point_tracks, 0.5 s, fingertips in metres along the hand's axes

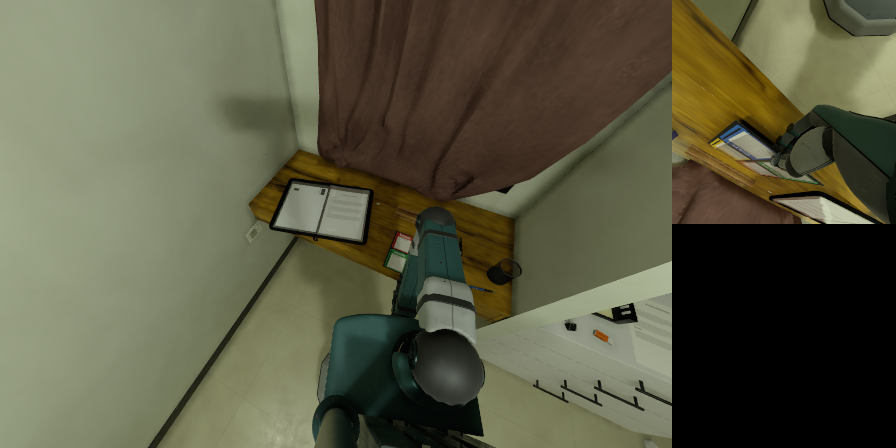R 296 217 953, 34 -81 48, -10 47 88, 0, tips 15 38 124, 23 51 124, 5 54 124. Base. Camera 1734, 0 -57 -82
0: (399.0, 301.5, 0.895)
1: (405.6, 273.3, 0.944)
2: (403.9, 274.6, 0.961)
3 thumb: (0.015, 0.038, 0.124)
4 index: (0.023, 0.051, 0.124)
5 middle: (0.005, 0.054, 0.124)
base: (0.000, 0.000, 0.000)

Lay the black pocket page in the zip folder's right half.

0: (397.7, 294.5, 0.881)
1: (403.8, 264.9, 0.917)
2: (402.0, 265.8, 0.935)
3 thumb: (0.019, 0.065, 0.111)
4 index: (0.019, 0.034, 0.116)
5 middle: (0.005, 0.044, 0.120)
